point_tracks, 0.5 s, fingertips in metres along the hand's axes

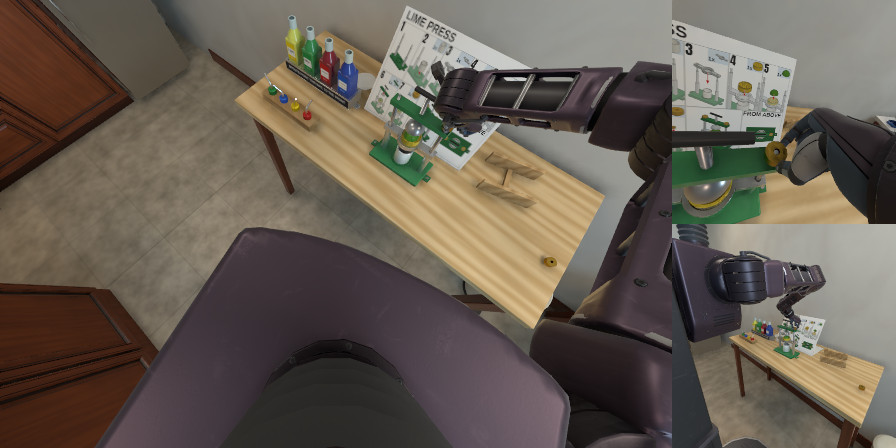R 284 -244 558, -7 3 100, 97 -22 8, 6, tips 5 29 102, 13 56 104, 6 37 53, -9 36 47, -18 35 43. Base. Camera 682, 0 -32 -95
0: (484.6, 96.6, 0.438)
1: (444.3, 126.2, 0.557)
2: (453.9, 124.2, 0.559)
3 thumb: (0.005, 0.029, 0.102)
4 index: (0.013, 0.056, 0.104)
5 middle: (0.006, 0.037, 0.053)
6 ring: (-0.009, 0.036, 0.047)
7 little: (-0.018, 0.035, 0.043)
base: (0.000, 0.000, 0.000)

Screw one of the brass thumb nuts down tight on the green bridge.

0: (482.0, 95.1, 0.439)
1: (444.7, 124.3, 0.558)
2: (452.5, 123.4, 0.559)
3 thumb: (0.018, 0.065, 0.083)
4 index: (0.021, 0.015, 0.081)
6 ring: (-0.009, 0.036, 0.046)
base: (0.000, 0.000, -0.001)
